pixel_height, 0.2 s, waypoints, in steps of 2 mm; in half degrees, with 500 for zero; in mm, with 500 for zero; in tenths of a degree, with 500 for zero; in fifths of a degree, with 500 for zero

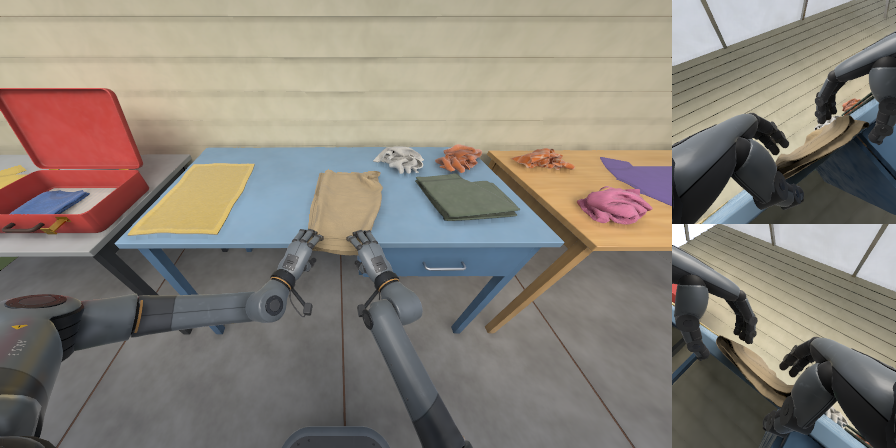R 60 531 449, -31 58 76, -21 -82 54, 66, tips 16 6 124, 27 88 125, 6 88 125, -16 88 121. L -64 526 450, 32 58 75, -21 82 -54, 58, tips 17 -10 124, 27 -84 125, 6 -84 124, -16 -84 121. Base. Head 0 43. Camera 1358, 0 68 73, 100 0 0

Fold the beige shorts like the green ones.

R354245414500500500500t500500500i500500500m500500500r500500500 L315244416500500500501t500500500i500500500m500500500r500500500 B500500500
